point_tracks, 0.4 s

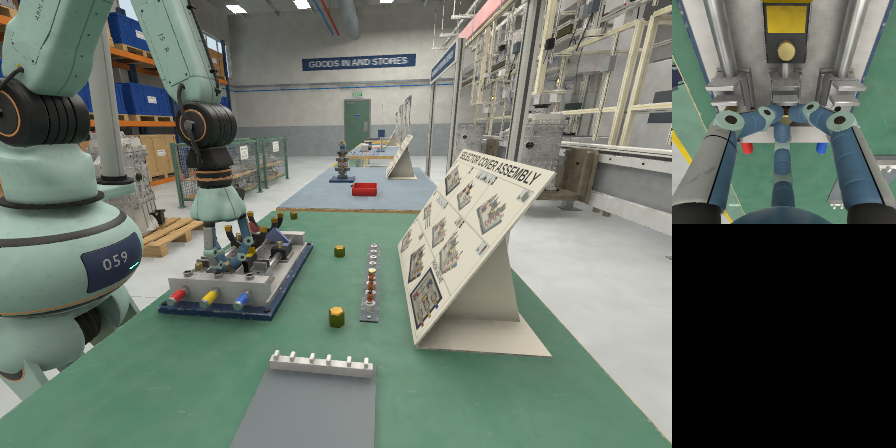R -211 74 604, 2 96 29, 79 16 -59, 7, tips 0 -9 146, 9 8 145, -12 4 146. Base. Camera 1120, -2 -96 -29
0: (216.9, 200.4, 0.569)
1: (221.0, 259.8, 0.612)
2: (229.3, 263.0, 0.595)
3: (0.000, -0.009, 0.146)
4: (0.009, 0.008, 0.145)
5: (-0.012, 0.004, 0.146)
base: (0.000, 0.000, 0.000)

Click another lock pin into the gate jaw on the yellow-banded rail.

0: (217.0, 200.6, 0.569)
1: (220.1, 259.5, 0.614)
2: (230.4, 263.6, 0.594)
3: (0.000, -0.013, 0.146)
4: (0.012, 0.010, 0.145)
5: (-0.015, 0.006, 0.146)
